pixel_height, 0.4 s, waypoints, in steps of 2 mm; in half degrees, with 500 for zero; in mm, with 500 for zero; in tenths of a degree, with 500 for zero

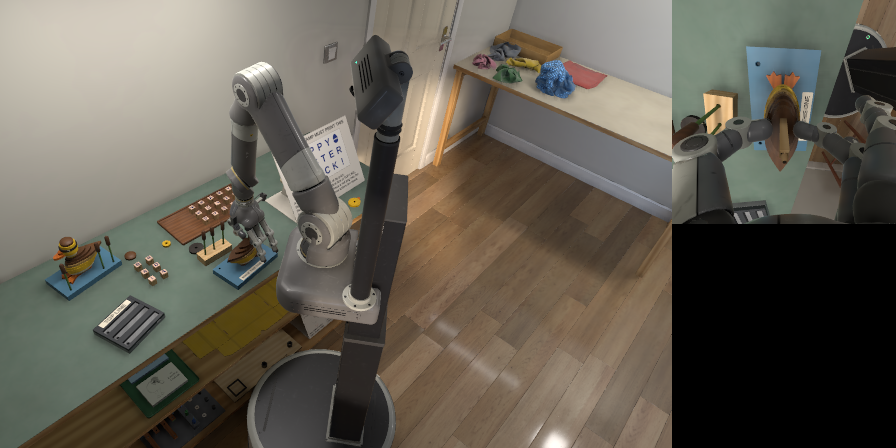R -201 1269 1296, 3 100 1, 81 -2 -59, 23, tips 0 -25 159, 30 95 176, 0 21 161, -30 94 176. Base. Camera 2202, 6 67 74, 100 -8 0

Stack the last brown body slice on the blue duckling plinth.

R248240466500500500509t500495500i500502499m500506500r500502499 B500500500
